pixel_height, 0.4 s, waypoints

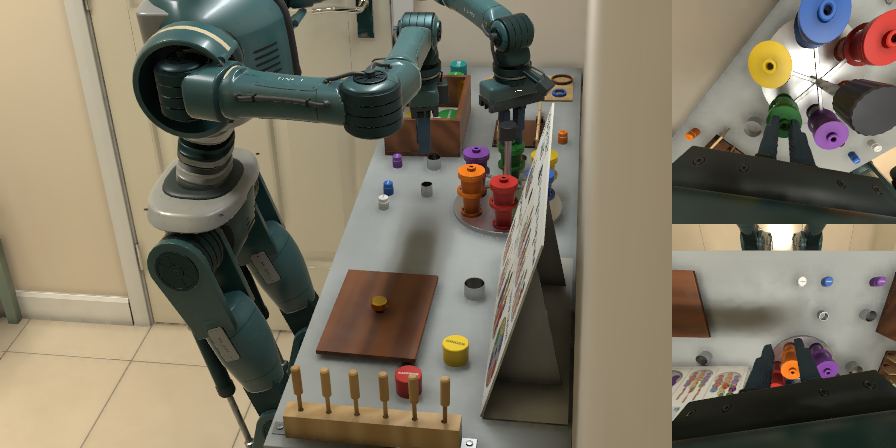R 90 844 1664, 0 100 1, -2 -1 100, 29. L 259 897 1755, 0 100 0, -93 0 -36, 15. Base. Camera 1009, -4 52 86, 100 8 0

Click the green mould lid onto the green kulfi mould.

R424141164500499500500 L510138111501500501514 B500500500
